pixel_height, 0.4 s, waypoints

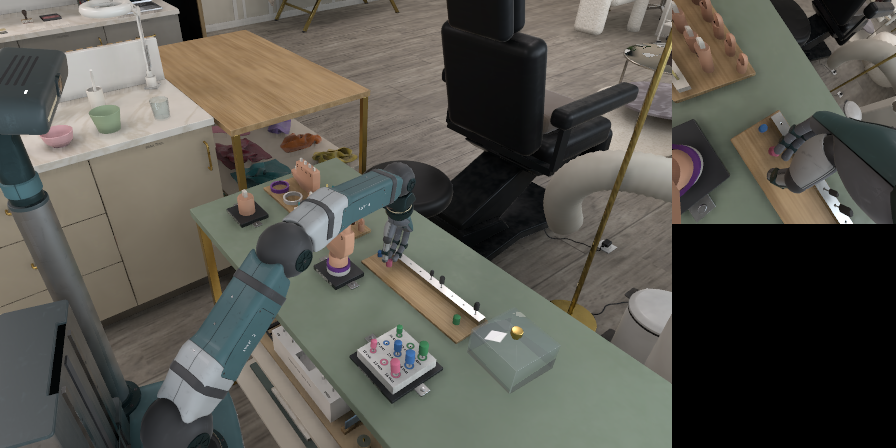R 124 820 981, -28 90 -34, 57 44 69, 21, tips 15 29 124, 24 65 125, 7 65 125. Camera 870, -1 59 81, 100 1 0

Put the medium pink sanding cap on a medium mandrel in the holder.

R389257048500500500501t500501500i500501500m500500500
